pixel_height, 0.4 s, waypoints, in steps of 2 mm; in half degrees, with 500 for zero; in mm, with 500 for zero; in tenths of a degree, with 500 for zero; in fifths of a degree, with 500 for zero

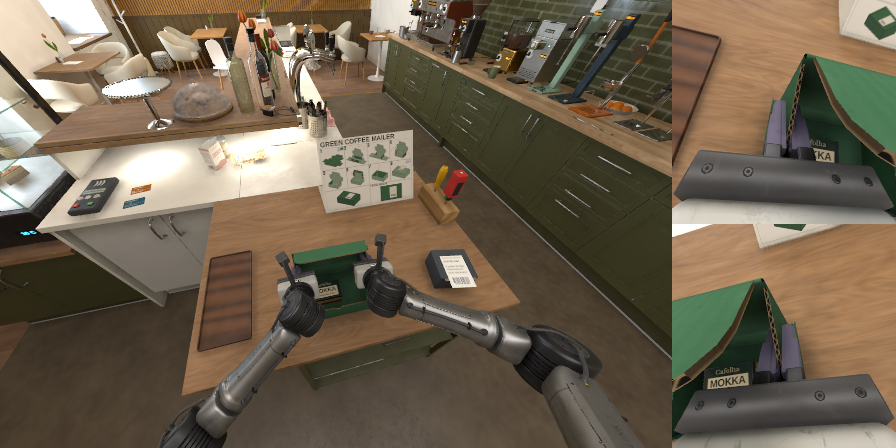R 84 568 359, -16 52 84, 98 1 18, 2. L -111 568 314, -23 51 83, 96 -1 28, 2. Base. Head -4 49. Camera 1618, 0 75 66, 100 0 0

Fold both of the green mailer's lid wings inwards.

R365269514533500508498 L297283514533500508498 B500500500
